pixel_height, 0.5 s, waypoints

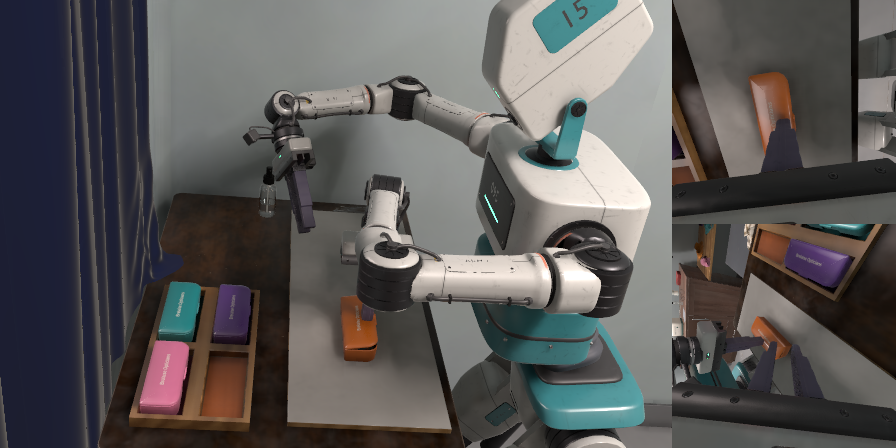R 14 779 1406, 28 70 -65, -27 71 65, 24. L 145 871 1247, 0 100 0, 100 0 4, 0. Base. Camera 940, 5 48 88, 100 -10 0

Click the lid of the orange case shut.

R305224161 L367317055500500500500 B500500500
